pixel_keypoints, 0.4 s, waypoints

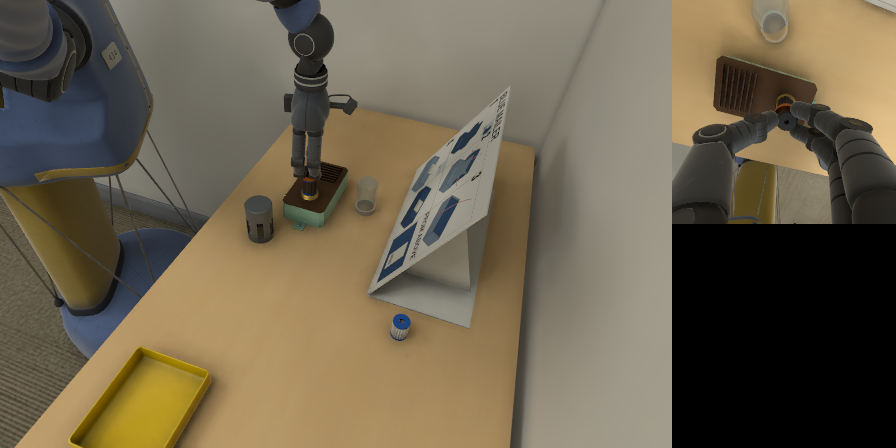R -52 -121 936, -4 72 69, -13 68 -72, 13, tips 0 -18 175, 15 17 177, -15 18 177. Base. Camera 686, 5 -72 -69

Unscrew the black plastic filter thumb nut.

R472333498469407492475414505t500521490i500482493m500483493
